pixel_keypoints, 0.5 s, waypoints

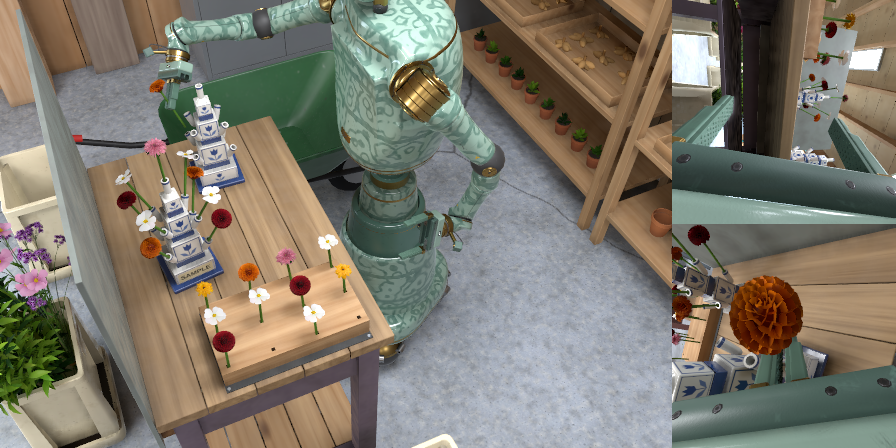R -472 -338 1985, -14 99 -3, -69 -7 72, 5. L 202 46 2014, -84 30 -46, 6 -79 -62, 110. Base. Camera 2330, -3 -66 -75

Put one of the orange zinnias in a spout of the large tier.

R345276505342337504336338507 L600504500 B500500500
